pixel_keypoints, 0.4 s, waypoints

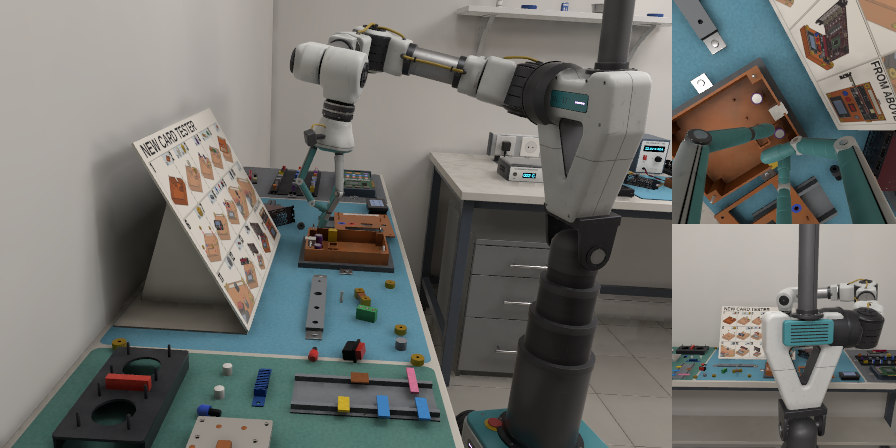R -37 -11 1107, -19 93 31, -47 -37 80, 27, tips 0 -20 200, -18 -11 174, -17 10 199. Base. Camera 398, 6 -95 -31

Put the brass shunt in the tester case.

R513420369506527364504512382t500499500i536521525m499500500 B500500500
